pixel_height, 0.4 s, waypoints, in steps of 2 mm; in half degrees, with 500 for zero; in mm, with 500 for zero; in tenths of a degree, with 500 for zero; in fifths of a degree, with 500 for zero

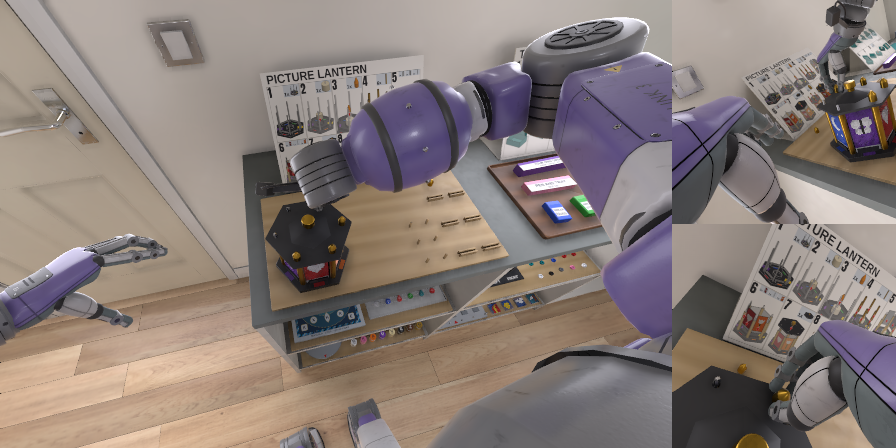R -36 430 361, -4 100 5, 3 -5 100, 10, tips 15 35 124, 25 59 126, 6 61 126, -11 43 56. L -311 406 168, 38 88 27, -34 41 -85, 96, tips 15 12 123, 21 -106 124, 4 -106 125, -13 -107 122. Base. Head -21 55. Camera 1400, 0 82 58, 100 0 0

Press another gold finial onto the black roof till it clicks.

R318199486495500497514t500492500i499508500m500505500r501498507 L140284497 B500500500
